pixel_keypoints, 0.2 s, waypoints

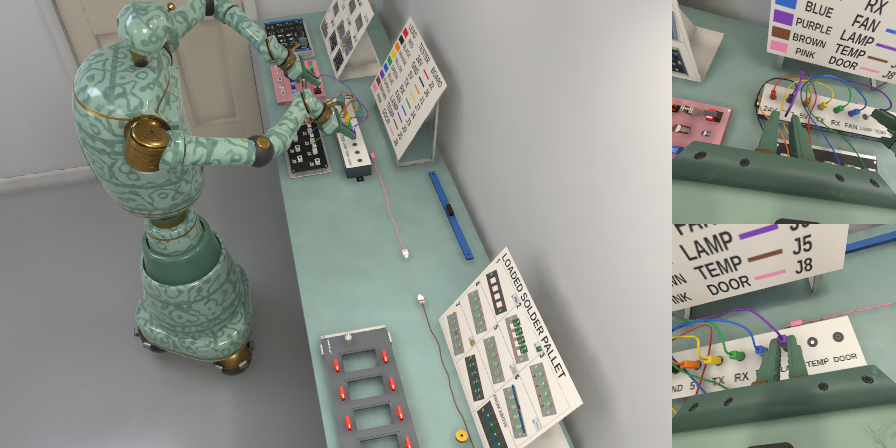R 51 -301 2132, 71 39 58, 17 71 -69, 11. L -69 -498 2227, 71 38 59, 18 72 -67, 15. Base. Camera 1448, -5 -68 -73

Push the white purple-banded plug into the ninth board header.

R488340502513363500515369503 L454259500480288502479284498 B500500500
